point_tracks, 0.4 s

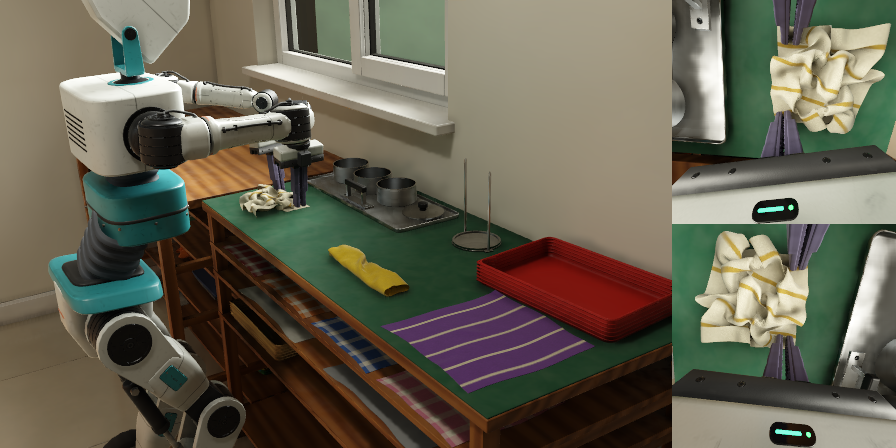R -101 -62 2121, 0 89 45, 87 -22 44, 6. L -165 -100 2234, 13 95 27, -75 28 -60, 3. Base. Camera 702, -5 -93 -35
0: (297.7, 160.4, 2.067)
1: (294.3, 201.7, 2.115)
2: (302.7, 199.7, 2.127)
10: (272.1, 148.3, 2.201)
11: (275.4, 189.6, 2.227)
12: (281.7, 187.6, 2.241)
base: (0.000, 0.000, 0.000)

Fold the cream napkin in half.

0: (296.7, 161.3, 2.067)
1: (294.2, 202.3, 2.117)
2: (301.0, 200.7, 2.126)
10: (270.9, 150.2, 2.201)
11: (274.7, 191.4, 2.228)
12: (280.2, 189.7, 2.240)
